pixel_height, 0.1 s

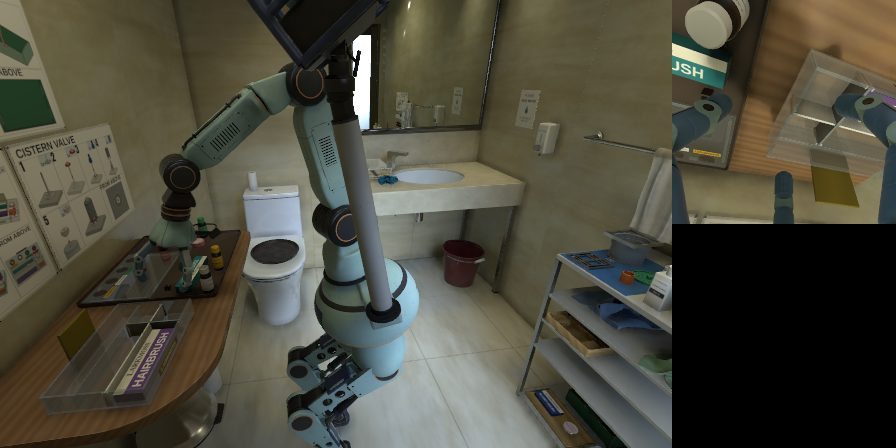R -405 416 643, -25 96 -12, -6 -14 -99, 92, tips 0 -54 147, 46 27 147, -46 27 146. Base. Camera 516, -1 41 91, 100 2 0

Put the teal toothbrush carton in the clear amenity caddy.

R171270100496527496501t500501500i500501500m500500500
